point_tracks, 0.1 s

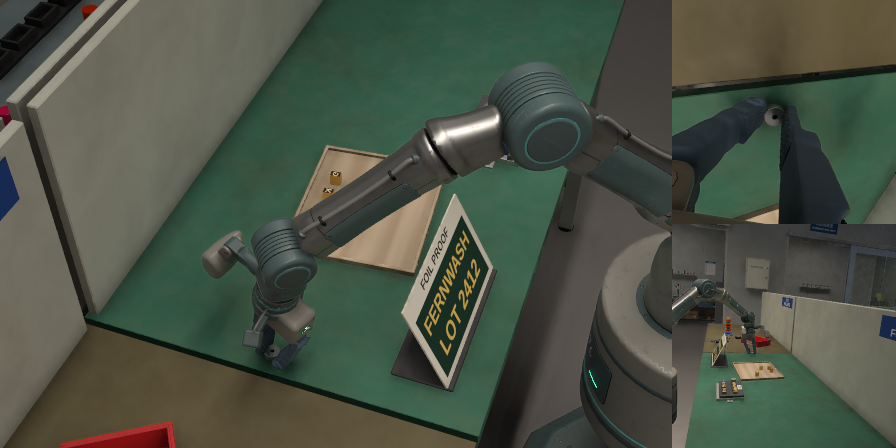R -105 187 1538, -14 59 80, -74 -60 31, 23. Base. Camera 1225, -3 -71 -70
0: (274.0, 304.1, 1.443)
1: (276.7, 354.1, 1.532)
2: (256.6, 336.1, 1.545)
base: (0.000, 0.000, 0.000)

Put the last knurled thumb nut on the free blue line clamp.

0: (273.7, 296.0, 1.432)
1: (274.4, 344.8, 1.522)
2: (258.4, 331.2, 1.533)
